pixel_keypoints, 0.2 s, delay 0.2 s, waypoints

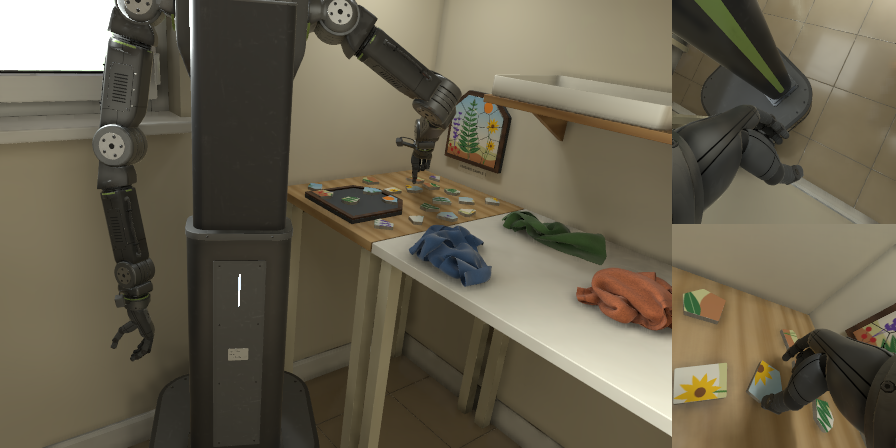R 255 -151 1774, -8 93 36, 12 -35 93, 36, tips 13 5 105, 13 73 106, 5 36 62, -8 34 55, -18 33 50. L -508 305 1313, -64 76 10, -75 -58 -32, 40, tips 13 -13 104, 18 -66 105, 3 -66 106, -10 -66 102, -23 -68 92. Base. Camera 1335, 8 -93 -37

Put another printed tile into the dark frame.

R581387504576445504576437504t500500500i500500500m500500500r500500500l500500500 L321631501280678501299695499t500500500r500500500l500501500 B501499500
